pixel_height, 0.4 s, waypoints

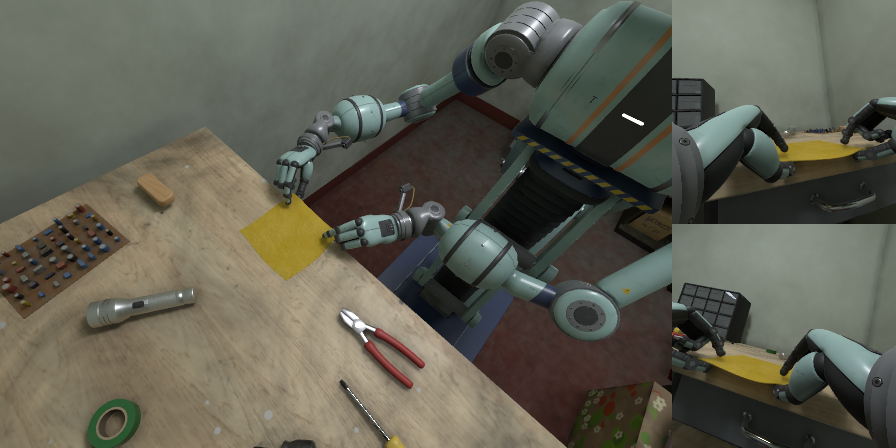R -48 576 449, -10 63 -77, -50 -70 -51, 8, tips 15 31 125, 16 64 125, 6 43 74, -10 40 66. L 44 575 358, -84 53 4, 47 69 55, 9, tips 15 -29 124, 16 -63 126, 6 -44 74, -10 -40 66. Camera 583, 8 83 56, 100 -9 0

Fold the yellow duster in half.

R293196013500500500492t499507500i500494500m500500500r500500500 L332231014500500500491t500494500i501508500m500500500r500500500
